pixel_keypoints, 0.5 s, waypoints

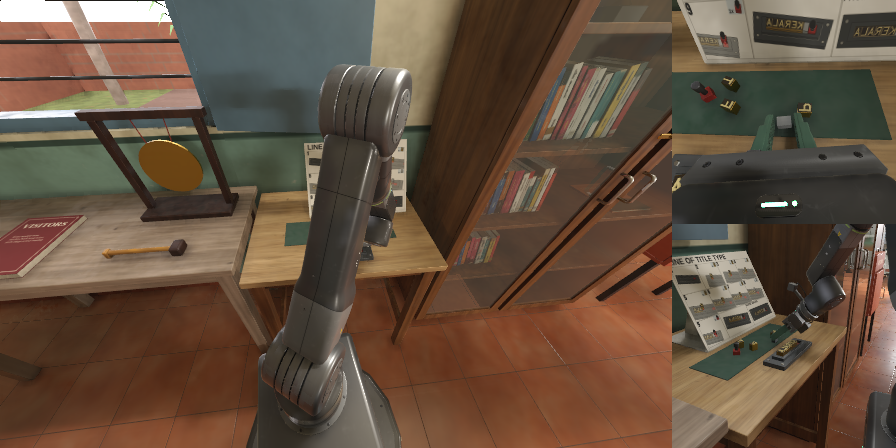R 80 34 846, -15 4 99, 98 -14 16, 27. Camera 619, 0 -75 -67

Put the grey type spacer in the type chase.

R529510495516510497525508494
